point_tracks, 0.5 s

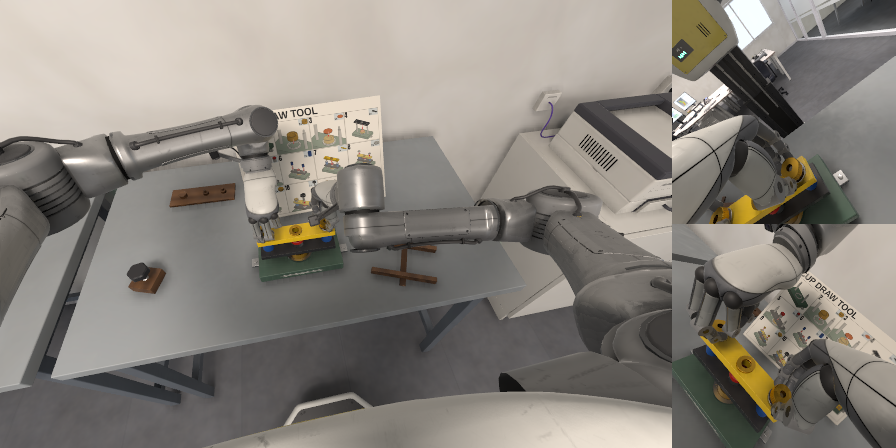R -25 -6 701, -1 61 79, -44 -71 54, 22, tips 16 32 133, 28 69 135, 8 71 135, -12 46 60. L -165 14 687, 3 59 81, -20 -79 58, 17, tips 16 -33 133, 27 -72 136, 6 -60 133, -11 -47 60. Base. Camera 1553, 0 -60 -80
0: (324.0, 185.1, 0.606)
1: (328.5, 226.7, 0.690)
2: (321.2, 214.5, 0.712)
3: (0.016, 0.032, 0.133)
4: (0.028, 0.069, 0.135)
5: (0.008, 0.071, 0.135)
6: (-0.012, 0.046, 0.060)
10: (252.3, 195.0, 0.591)
11: (264.8, 222.7, 0.698)
12: (265.8, 235.1, 0.677)
13: (0.016, -0.033, 0.133)
14: (0.027, -0.072, 0.136)
15: (0.006, -0.060, 0.133)
16: (-0.011, -0.047, 0.060)
base: (0.000, 0.000, 0.000)

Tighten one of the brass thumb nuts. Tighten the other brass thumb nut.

0: (324.5, 184.8, 0.606)
1: (326.3, 224.1, 0.695)
2: (325.5, 215.3, 0.710)
3: (0.021, 0.072, 0.114)
4: (0.022, 0.046, 0.125)
5: (0.006, 0.049, 0.125)
10: (248.5, 195.4, 0.588)
11: (262.1, 225.8, 0.691)
12: (259.3, 233.0, 0.679)
13: (0.021, -0.073, 0.113)
14: (0.022, -0.044, 0.126)
15: (0.006, -0.047, 0.125)
